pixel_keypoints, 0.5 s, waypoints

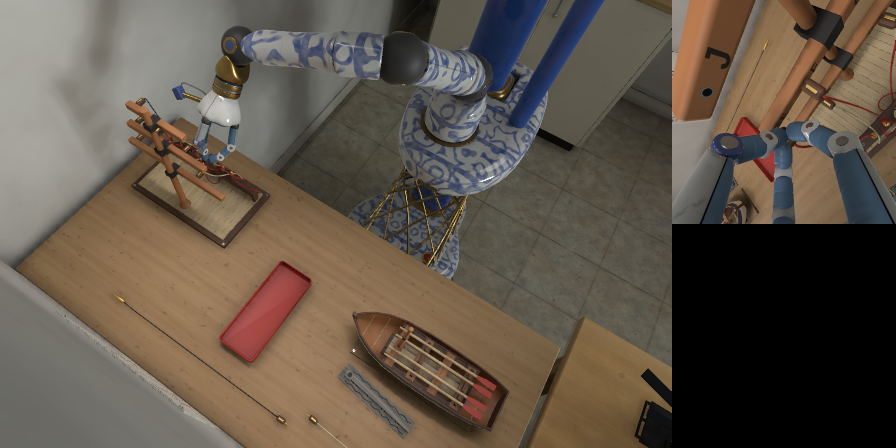R -289 -154 1061, -39 80 45, 41 -28 87, 3, tips 0 -4 143, 11 5 146, -11 6 145. Base. Camera 1152, 6 -47 -88

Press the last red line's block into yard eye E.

R386324500367398498376395504t500498499i502501500m498501500 B500500500
